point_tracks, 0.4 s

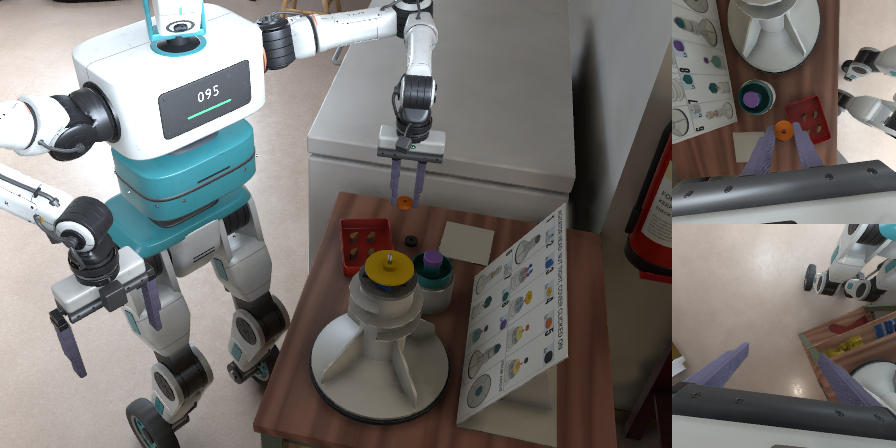R -354 195 1138, -2 75 66, 71 -45 54, 128. L 146 -52 1476, -2 75 66, -99 -13 11, 34. Base. Camera 1881, 2 -75 -66
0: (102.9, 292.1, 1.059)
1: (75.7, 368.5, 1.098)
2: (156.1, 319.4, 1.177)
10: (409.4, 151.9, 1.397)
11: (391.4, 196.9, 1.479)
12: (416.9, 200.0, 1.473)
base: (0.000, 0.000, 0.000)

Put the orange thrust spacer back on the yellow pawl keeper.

0: (102.8, 292.2, 1.059)
1: (75.7, 368.6, 1.098)
2: (156.1, 319.4, 1.177)
10: (406.2, 158.0, 1.298)
11: (389.7, 206.4, 1.379)
12: (411.9, 209.1, 1.374)
